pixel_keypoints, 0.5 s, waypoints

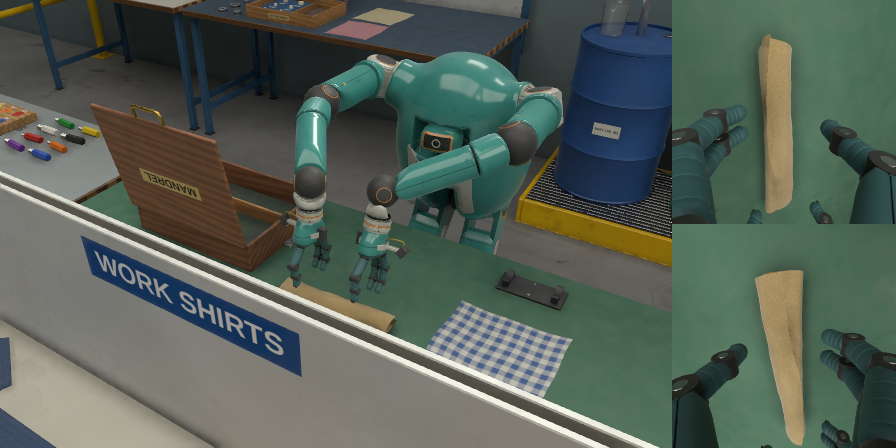R -65 113 1481, -4 87 50, 55 -40 73, 71, tips 0 -45 146, 12 43 146, -12 44 147. L 66 150 1422, -15 94 30, -53 18 -83, 71, tips 0 45 145, 12 -43 147, -12 -44 147. Base. Camera 983, -2 -83 -56

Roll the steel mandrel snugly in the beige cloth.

R470505501457585498481558502t500500500i500500500m500500500 L528533483514616499535587497t500500500i500500500m500500500 B500500500
